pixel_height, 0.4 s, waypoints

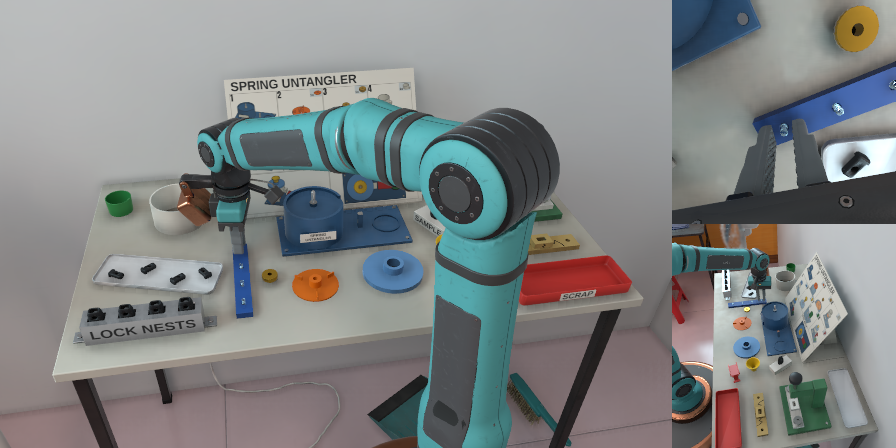R -192 738 920, 0 100 0, 0 0 -100, 17. Base. Camera 771, 0 60 80, 100 0 0

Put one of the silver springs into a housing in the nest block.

R238244030500500500500
